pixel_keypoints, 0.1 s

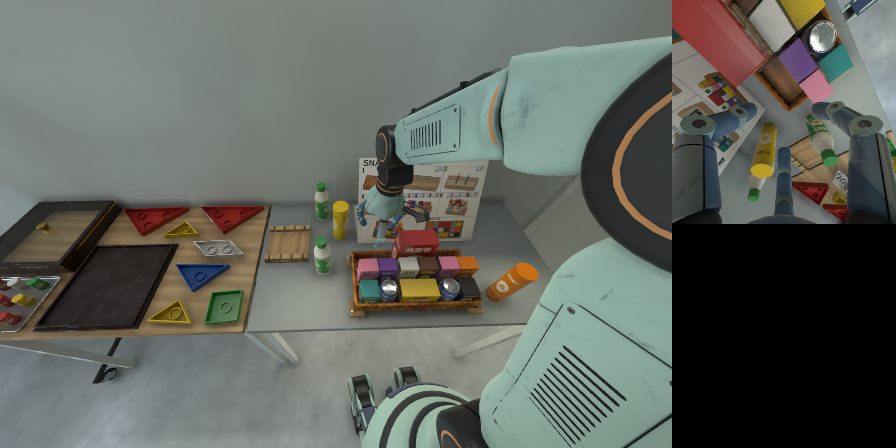R 112 15 600, -2 62 78, -92 29 -25, 70, tips 0 -43 146, 37 22 147, -37 22 146. Base. Camera 1490, 0 -63 -78

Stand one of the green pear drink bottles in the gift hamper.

R528461504535500506510517501t500501500i501500500m500500500 B500500500
